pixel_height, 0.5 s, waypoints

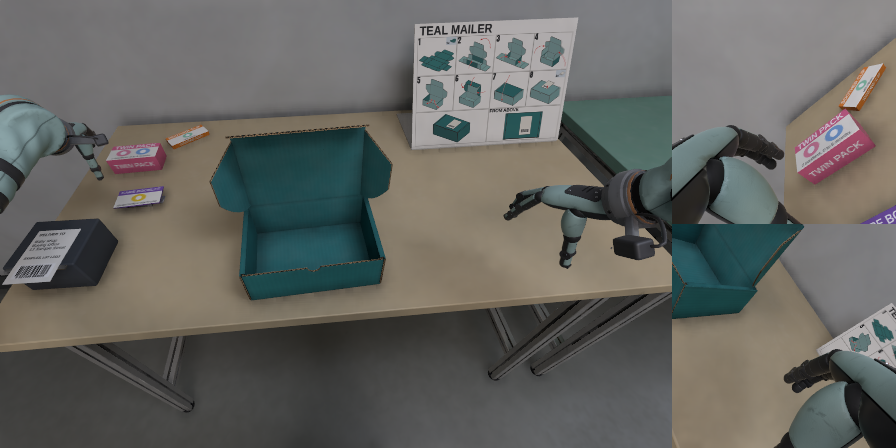R 295 366 294, -1 100 0, -43 0 90, 81, tips 13 -11 103, 18 89 104, 3 90 105. L -509 406 542, -9 98 19, 40 21 -89, 81, tips 13 9 103, 18 -89 104, 4 -89 105. Base. Head 0 42. Camera 526, -1 75 66, 100 1 0

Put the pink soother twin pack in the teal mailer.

R532234163500500499500t500500500i501500500m500500500 L093159116500500499500m500500500 B505621409
